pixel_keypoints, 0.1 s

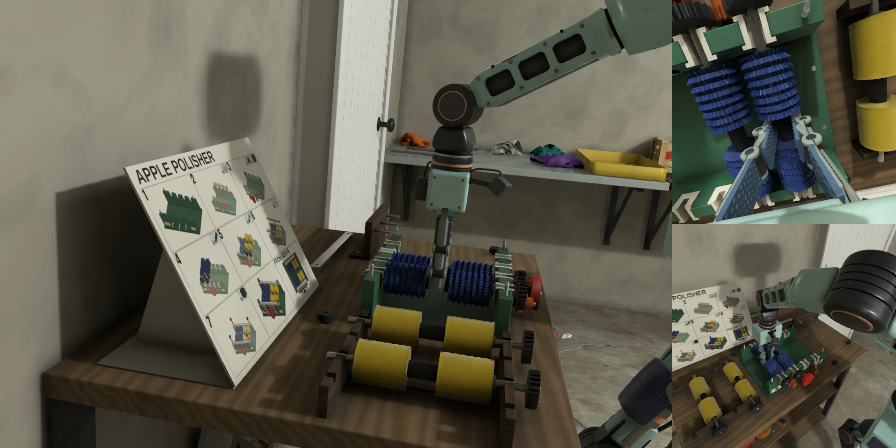R 167 89 1071, -8 97 24, -22 22 -95, 21. Base. Camera 400, 7 -97 -23

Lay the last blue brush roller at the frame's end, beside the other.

R609473500601572506599587494 B500500500
